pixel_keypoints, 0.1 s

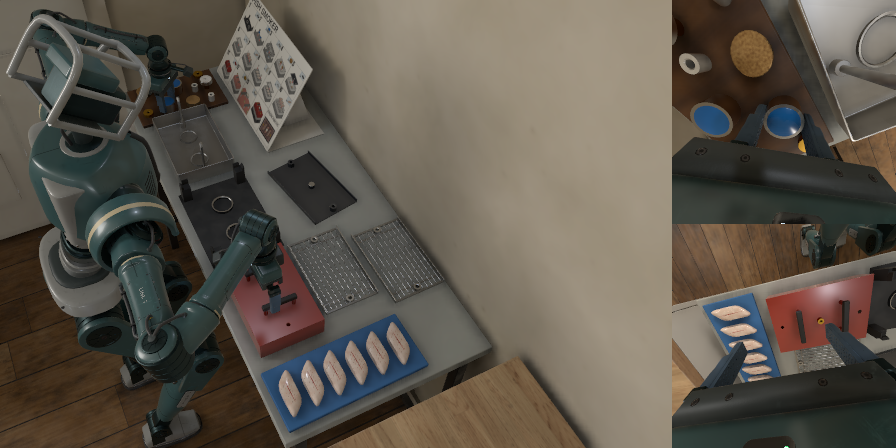R -159 138 1542, -3 63 78, -46 -70 55, 110. L -527 -379 2194, -3 62 78, -30 74 -60, 49. Base. Camera 2319, 3 -63 -78

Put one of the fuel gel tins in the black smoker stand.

L325268495327323497336305494 B500500500
